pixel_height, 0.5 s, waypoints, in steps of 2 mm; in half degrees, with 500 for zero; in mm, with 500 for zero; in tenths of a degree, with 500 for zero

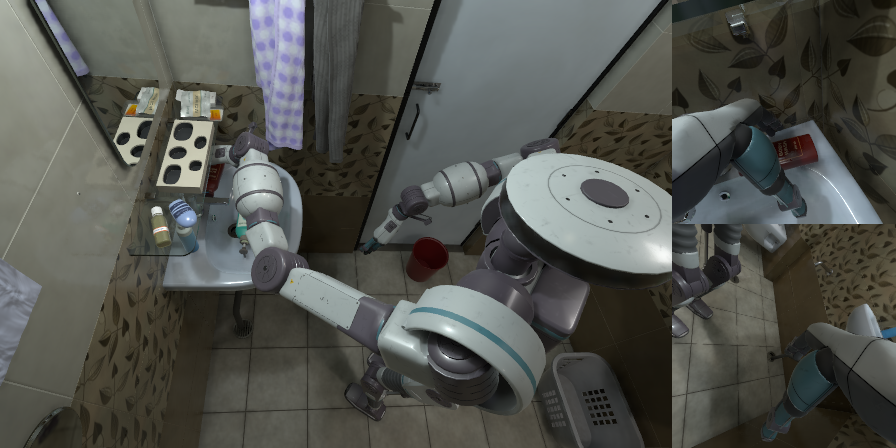R 303 1241 738, -17 93 32, -62 15 -77, 119, tips 21 -14 152, 30 130 154, 6 130 155. L -312 1054 899, -11 94 31, 99 9 7, 119, tips 21 14 152, 30 -130 153, 6 -129 155. Base. Camera 2008, 9 84 54, 99 -11 0

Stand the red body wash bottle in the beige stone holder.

R375237384500500500500t500500500 L211170476512501506500t500500500i500500500m500499499
